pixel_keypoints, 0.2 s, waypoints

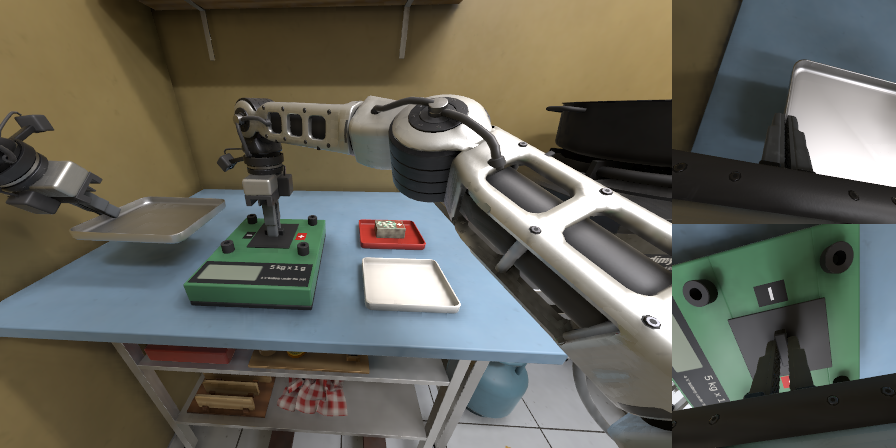R -130 9 470, 0 89 46, 5 -46 89, 11. L -435 -25 428, 4 39 92, 100 2 -5, 2. Base. Camera 291, 0 -89 -46

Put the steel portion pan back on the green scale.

R430427508436514517440506498 L191423499277479499269479499 B500500500
